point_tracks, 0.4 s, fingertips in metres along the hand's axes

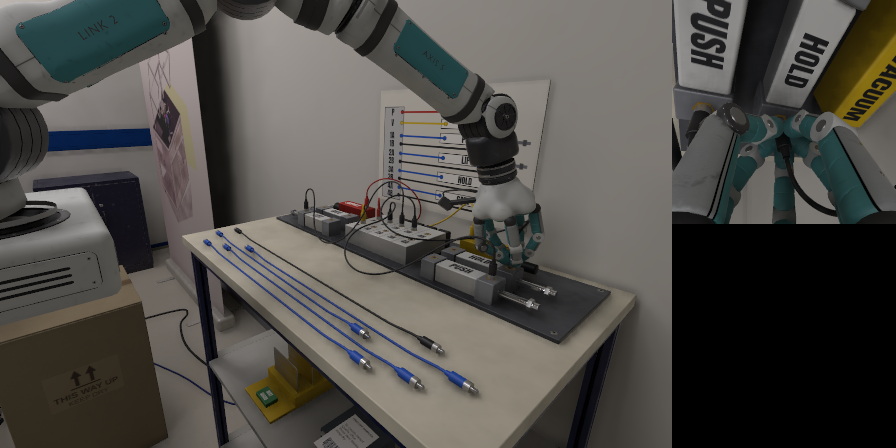R 320 59 642, 31 90 29, 95 -32 -2, 6, tips 0 -14 143, 11 -3 146, 6 8 144, -6 9 143, -12 -2 147. Base. Camera 324, -1 -95 -30
0: (500.2, 194.1, 0.607)
1: (504.8, 257.9, 0.642)
2: (518.7, 253.3, 0.642)
3 thumb: (0.000, -0.014, 0.143)
4 index: (0.011, -0.003, 0.146)
5 middle: (0.006, 0.008, 0.144)
6 ring: (-0.006, 0.009, 0.143)
7 little: (-0.012, -0.002, 0.147)
base: (0.000, 0.000, 0.000)

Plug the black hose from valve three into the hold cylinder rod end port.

0: (498.5, 202.4, 0.612)
1: (501.3, 265.8, 0.647)
2: (517.9, 260.4, 0.647)
3 thumb: (0.000, 0.004, 0.132)
4 index: (-0.021, 0.006, 0.119)
5 middle: (-0.012, -0.018, 0.119)
6 ring: (0.010, -0.014, 0.122)
7 little: (0.023, 0.007, 0.118)
